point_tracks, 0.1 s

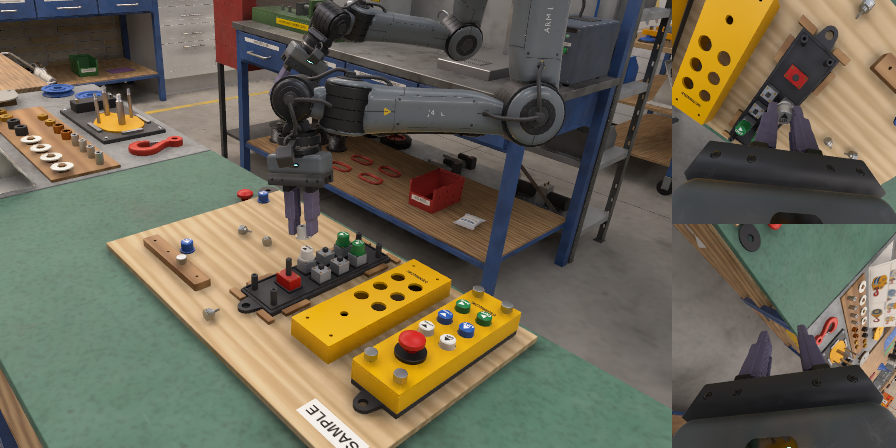R -128 -300 1370, -57 77 30, -78 -38 -50, 38. L -54 5 954, 3 96 28, -93 -7 35, 20. Base. Camera 565, 5 -88 -47
0: (309.1, 53.0, 1.334)
1: (291.0, 102.2, 1.384)
2: (270.9, 90.3, 1.356)
10: (298.6, 153.5, 0.921)
11: (291.2, 224.9, 0.961)
12: (313.7, 226.6, 0.947)
base: (0.000, 0.000, 0.000)

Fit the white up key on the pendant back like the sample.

0: (309.0, 53.1, 1.335)
1: (290.9, 102.3, 1.385)
2: (270.8, 90.3, 1.356)
10: (312.9, 163.4, 0.895)
11: (308.1, 232.1, 0.949)
12: (317.7, 235.5, 0.938)
